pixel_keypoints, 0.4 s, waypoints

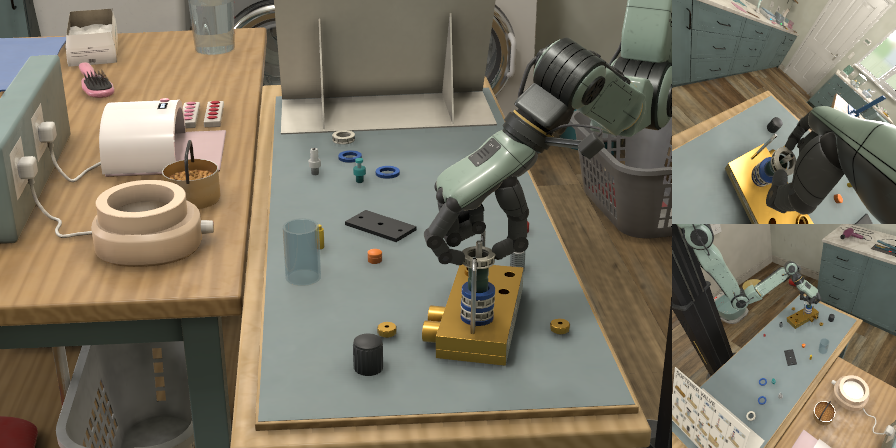R 180 47 1431, 4 90 43, -97 13 -18, 22, tips 23 28 129, 23 83 130, 8 54 76, -14 51 67. Base. Camera 808, -3 -90 -44

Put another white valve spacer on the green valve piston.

R640442505649567504629571505t500504499i501493498m500500500r500500500 B500500500
